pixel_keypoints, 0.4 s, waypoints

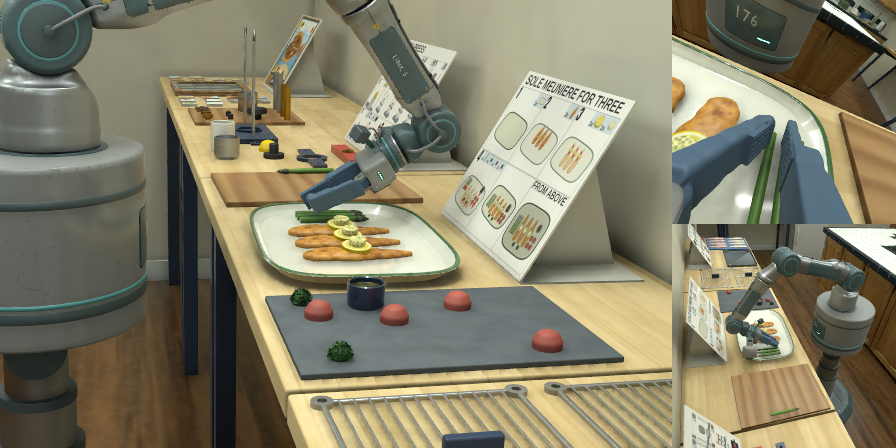R -44 -42 1729, -86 50 6, -17 -40 90, 13. Base. Camera 430, 3 -97 -25

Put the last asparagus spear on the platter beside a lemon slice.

R523369549478432527468423523 B500500500
